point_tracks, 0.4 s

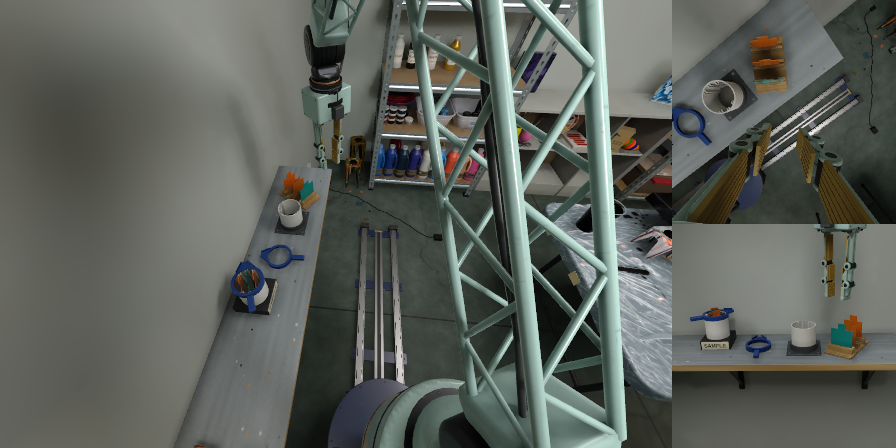R -23 -227 884, 2 63 78, 78 -50 39, 44. Camera 802, 0 -62 -78
0: (326.9, 126.1, 0.791)
1: (321.1, 161.7, 0.872)
2: (335.5, 154.5, 0.896)

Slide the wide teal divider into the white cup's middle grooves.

0: (302.7, 129.3, 0.829)
1: (299.6, 163.6, 0.908)
2: (312.2, 155.4, 0.938)
